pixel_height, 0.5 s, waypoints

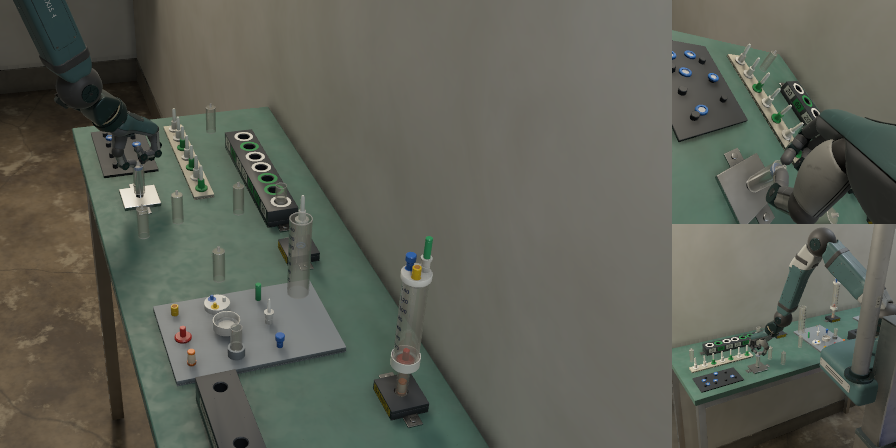R -323 907 1516, 0 100 0, 73 0 68, 1, tips 18 35 106, 19 58 108, 7 44 74. Base. Camera 980, 3 56 83, 100 -6 0

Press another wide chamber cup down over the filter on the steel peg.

R137175055500500500501t500499501i500501501m500500499
